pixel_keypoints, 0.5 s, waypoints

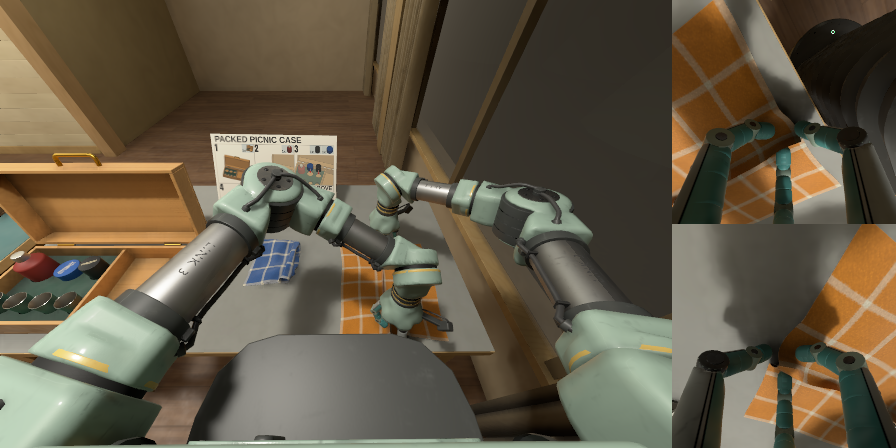R 144 63 744, 0 69 72, -3 72 -69, 30, tips 0 -24 144, 19 12 144, -19 12 144. L 141 259 554, 0 76 66, -3 65 -76, 26, tips 0 22 144, 17 -11 143, -18 -11 143. Base. Head 0 46. Camera 1391, 0 -69 -72

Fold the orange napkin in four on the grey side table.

R548491502541522497543537506t500504500i497496500m503498500 L564616511556666513553643503t500497502i500501504m500501504 B500500500
